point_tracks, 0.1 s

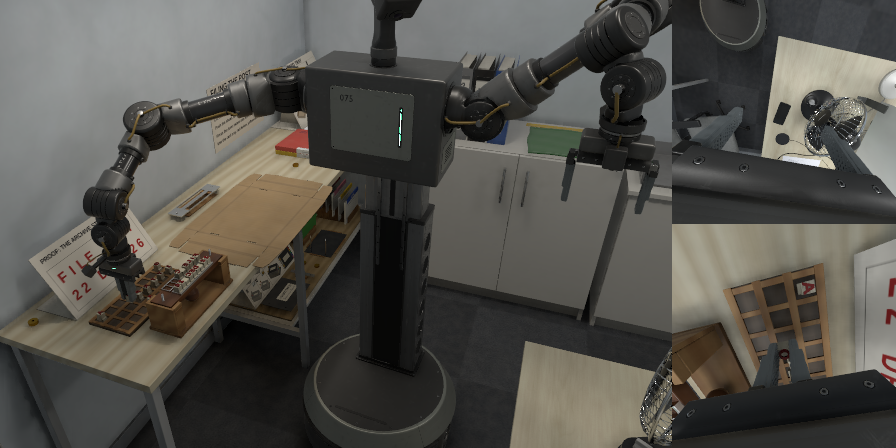R -562 193 1469, 2 85 52, -93 -18 33, 15. L 472 -44 964, 2 85 52, 91 20 -36, 110. Base. Camera 976, -2 -85 -52
0: (117.8, 257.9, 1.406)
1: (132.9, 295.7, 1.463)
2: (122.5, 292.8, 1.474)
10: (617.7, 135.3, 0.901)
11: (641.2, 205.4, 0.940)
12: (561.7, 191.9, 0.987)
base: (0.000, 0.000, 0.000)

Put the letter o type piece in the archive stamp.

0: (118.2, 242.9, 1.381)
1: (132.6, 281.5, 1.439)
2: (124.2, 279.3, 1.448)
10: (618.0, 135.1, 0.901)
11: (641.5, 205.3, 0.941)
12: (561.9, 191.8, 0.987)
